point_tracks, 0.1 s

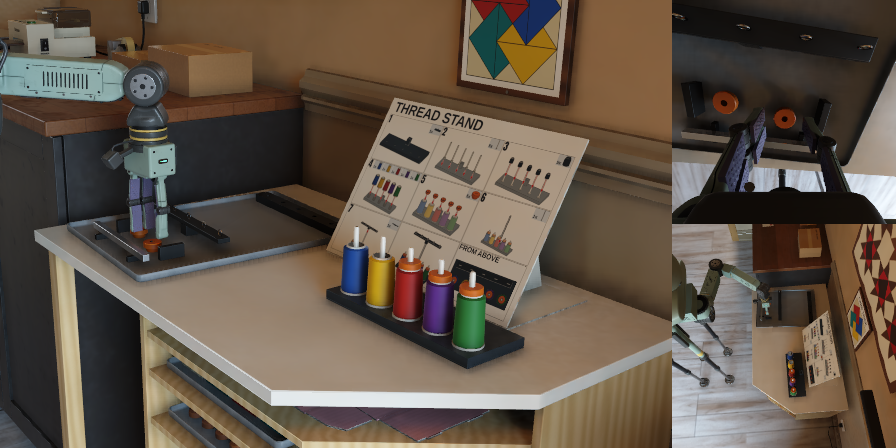R -321 0 1597, -2 95 30, 68 23 -69, 48. Base. Camera 538, 2 -95 -30
0: (148.4, 155.9, 1.561)
1: (140.5, 218.4, 1.620)
2: (161.8, 227.5, 1.573)
base: (0.000, 0.000, 0.000)

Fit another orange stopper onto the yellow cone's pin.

0: (148.6, 156.9, 1.561)
1: (140.6, 219.3, 1.620)
2: (162.0, 228.5, 1.573)
